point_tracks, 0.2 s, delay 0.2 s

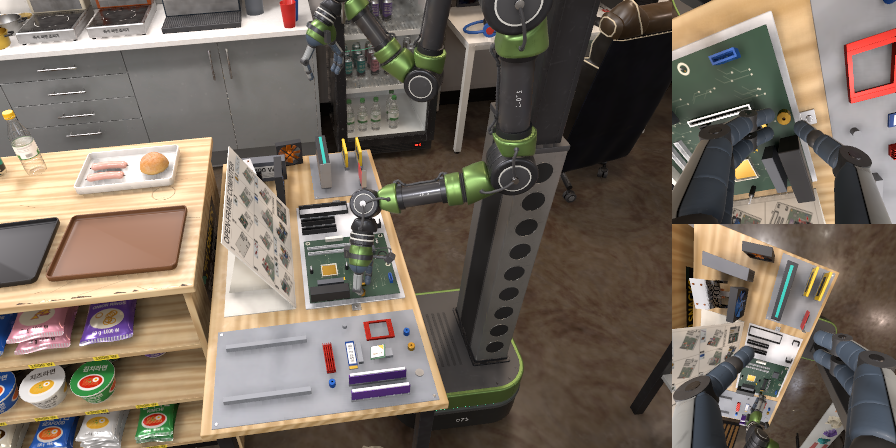R -38 -454 1538, 4 75 65, 86 -36 36, 65, tips 0 -42 145, 12 40 146, -12 40 146. L 68 160 1364, 5 73 68, -26 67 -69, 21, tips 0 20 145, 12 -18 147, -12 -18 147. Base. Camera 1068, -4 -75 -65
0: (319.8, 30.5, 1.460)
1: (309.7, 74.3, 1.523)
2: (334.6, 67.1, 1.553)
3: (0.000, -0.042, 0.145)
4: (0.012, 0.040, 0.146)
5: (-0.012, 0.040, 0.146)
10: (359.8, 252.4, 1.282)
11: (359.0, 289.6, 1.350)
12: (362.6, 277.9, 1.378)
13: (0.000, 0.020, 0.145)
14: (0.012, -0.018, 0.147)
15: (-0.012, -0.018, 0.147)
base: (0.000, 0.000, 0.000)

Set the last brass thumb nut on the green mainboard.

0: (320.0, 30.5, 1.460)
1: (309.8, 74.3, 1.523)
2: (334.7, 67.1, 1.553)
4: (0.012, 0.041, 0.147)
5: (-0.012, 0.041, 0.147)
10: (368.7, 259.3, 1.257)
11: (368.8, 297.6, 1.323)
12: (369.1, 284.5, 1.355)
13: (0.000, 0.021, 0.145)
14: (0.012, -0.020, 0.147)
15: (-0.012, -0.020, 0.147)
